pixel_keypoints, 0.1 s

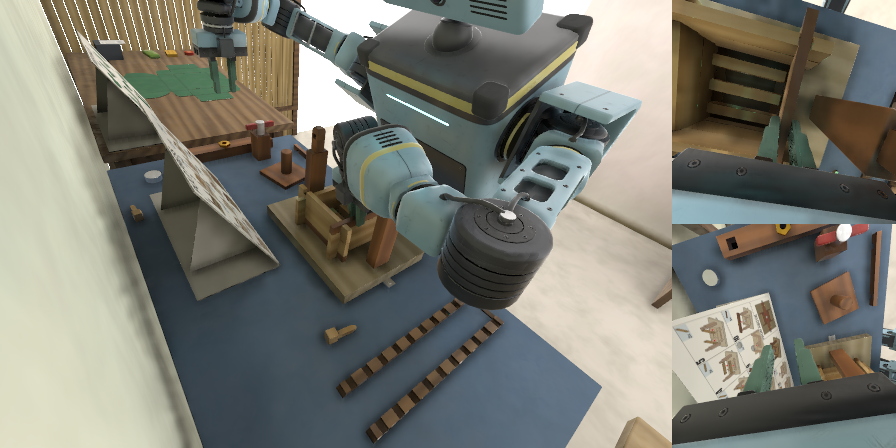R -277 -342 765, -12 76 64, 81 -31 51, 28. L 48 -14 706, 5 67 74, 60 57 -56, 13. Base. Camera 567, 11 -75 -65

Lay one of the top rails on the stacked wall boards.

R383212500 L520430501526498496513481506 B500500500
